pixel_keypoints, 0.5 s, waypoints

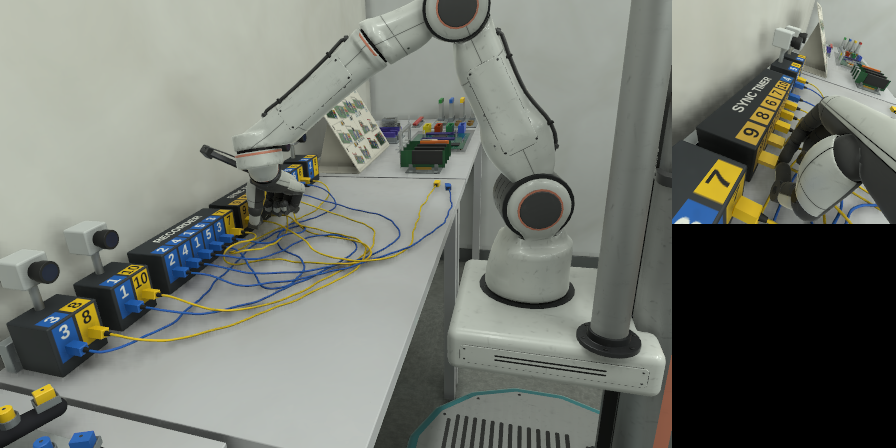R -179 -3 1151, -23 80 55, 33 -47 82, 0, tips 24 55 155, 26 77 158, 9 61 105, -14 57 94, -30 56 85. Base. Camera 429, -8 -93 -36

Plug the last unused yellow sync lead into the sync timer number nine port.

R429432500420499500423493500t501505498i501494497m500500495r500501495l500500497 B500500500
